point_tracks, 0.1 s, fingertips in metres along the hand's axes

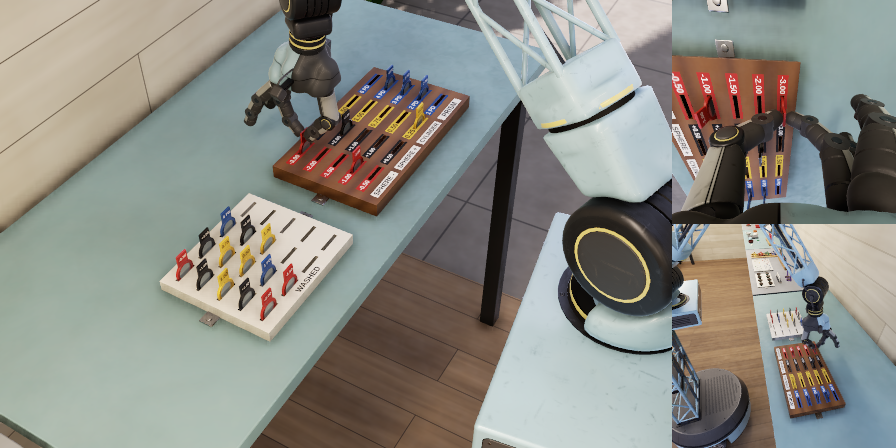R -55 -169 1528, -5 68 73, -85 -42 33, 2, tips 0 -13 176, 30 95 176, 0 12 178, -30 94 176. Camera 996, -4 -73 -69
0: (305.5, 71.9, 1.440)
1: (308.9, 129.3, 1.524)
2: (298.5, 124.6, 1.531)
3 thumb: (0.000, -0.013, 0.176)
4 index: (0.030, 0.095, 0.176)
5 middle: (0.000, 0.012, 0.178)
6 ring: (-0.030, 0.094, 0.176)

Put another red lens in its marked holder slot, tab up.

0: (305.0, 69.7, 1.437)
1: (310.4, 128.3, 1.520)
2: (296.2, 121.8, 1.530)
3 thumb: (0.000, -0.018, 0.176)
5 middle: (0.000, 0.016, 0.178)
